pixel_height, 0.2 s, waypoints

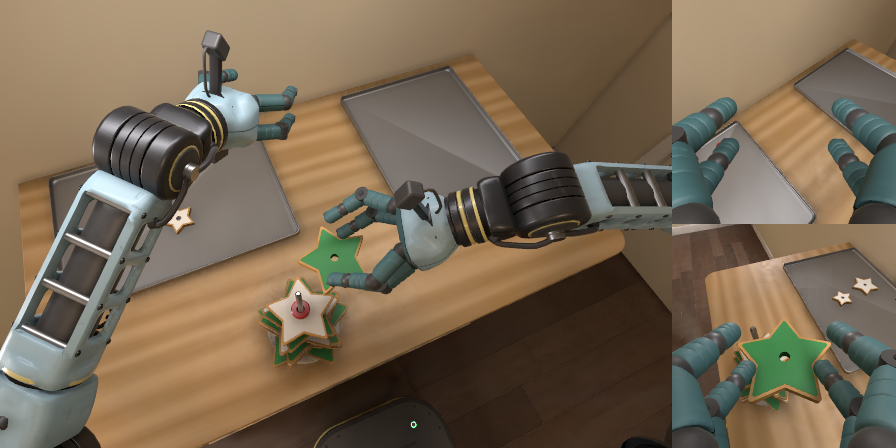R 25 422 177, -85 53 -5, -6 0 100, 64, tips 19 -40 131, 19 40 131, -19 33 135, -19 -32 134. L -93 385 387, 28 50 82, 95 0 -33, 71, tips 19 44 131, 19 -43 131, -19 -46 131, -19 46 131. Base. Camera 668, 3 89 45, 100 -4 0

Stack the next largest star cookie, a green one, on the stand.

R326264245500500500501t500500500i500500500m500489499r500510499 L257097282500501500499t500500500i500500500m500500500r500500500 B500500500
